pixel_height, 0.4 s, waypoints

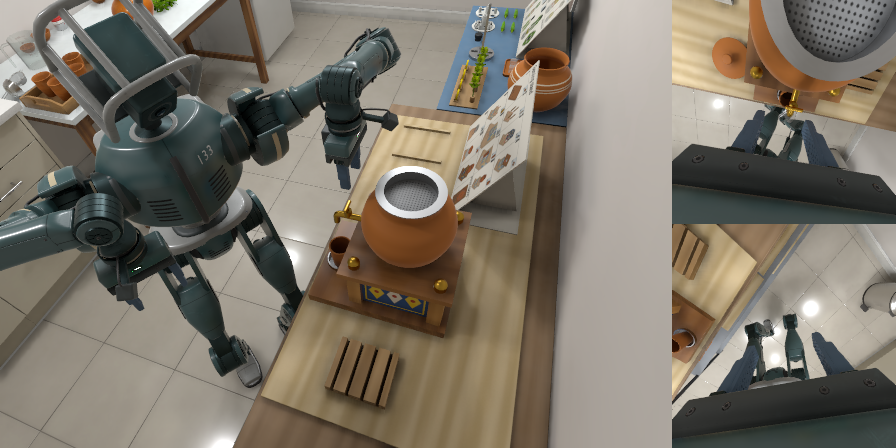R -386 648 390, 1 100 0, -84 1 -55, 74. L -28 617 634, 2 100 -1, -35 0 -94, 52. Base. Camera 955, -7 78 63, 100 9 0

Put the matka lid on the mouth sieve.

R159290308500500500500 L345169275500500501500 B500500500
